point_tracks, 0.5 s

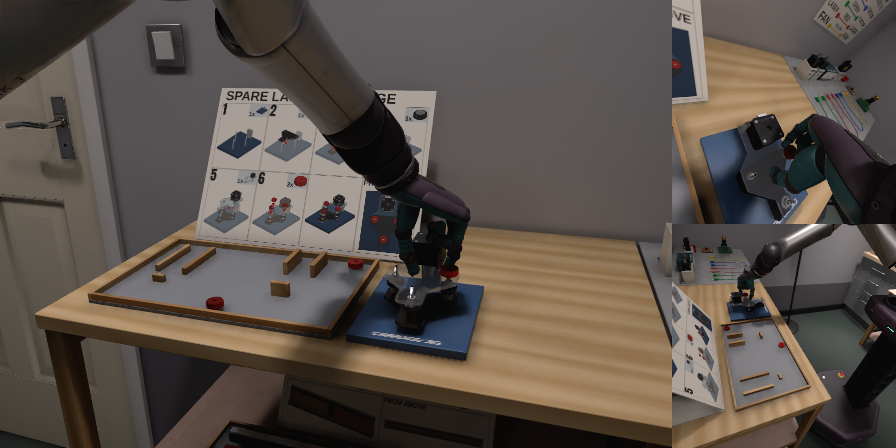R 126 53 777, 2 94 34, 96 -12 26, 21, tips 16 24 124, 14 74 126, 6 45 63, -10 43 57, -22 42 52. Camera 388, -2 -94 -33
0: (432.6, 175.1, 0.736)
1: (415.5, 264.7, 0.772)
2: (443.5, 260.5, 0.782)
3: (0.016, 0.024, 0.124)
4: (0.014, 0.074, 0.126)
5: (0.006, 0.045, 0.063)
6: (-0.010, 0.043, 0.057)
7: (-0.022, 0.042, 0.052)

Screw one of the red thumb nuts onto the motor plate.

0: (399.9, 126.0, 0.708)
1: (395.0, 218.5, 0.756)
2: (421.3, 212.0, 0.763)
4: (0.016, 0.067, 0.125)
5: (0.006, 0.045, 0.065)
6: (-0.010, 0.042, 0.058)
7: (-0.022, 0.041, 0.053)
